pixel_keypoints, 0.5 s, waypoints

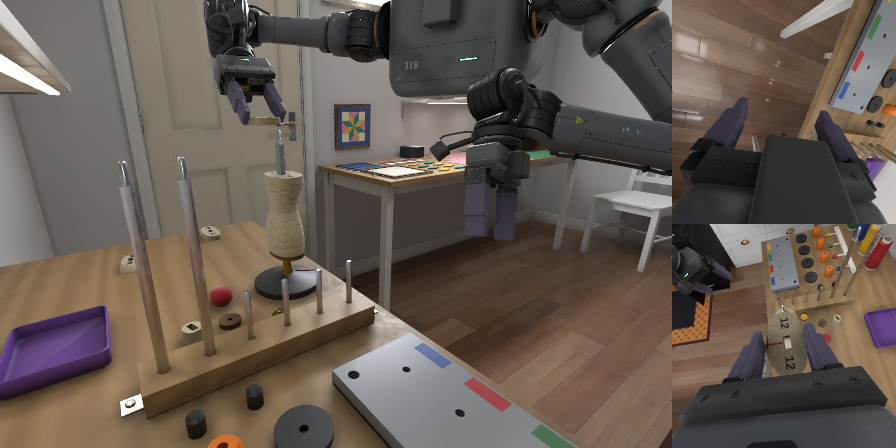R -126 -190 595, 42 82 -38, -83 18 -52, 53. L 236 10 526, -7 100 -4, -72 -8 -69, 94. Base. Camera 297, -2 -95 -31

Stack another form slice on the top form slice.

R417265418462337411422339410 B500500500
